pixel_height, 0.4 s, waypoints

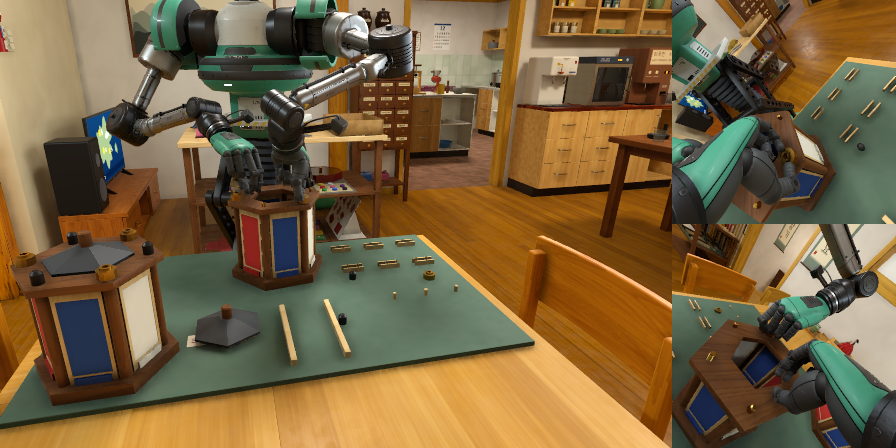R -192 256 952, 18 97 -19, 66 -26 -70, 14, tips 15 33 124, 24 62 125, 6 62 125, -10 40 66, -21 39 60. L -78 269 902, -1 100 -1, -4 -1 -100, 10, tips 21 -27 107, 18 -62 108, 6 -43 67, -9 -40 60, -21 -39 54. Base. Camera 468, 0 34 94, 100 0 0

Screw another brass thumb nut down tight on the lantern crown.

R249192201500500501511t499489502i500500500m500500500r500500500l499500500 L299200196501545499490t497481490i504517490m500499496r499499498l500499498 B500500500
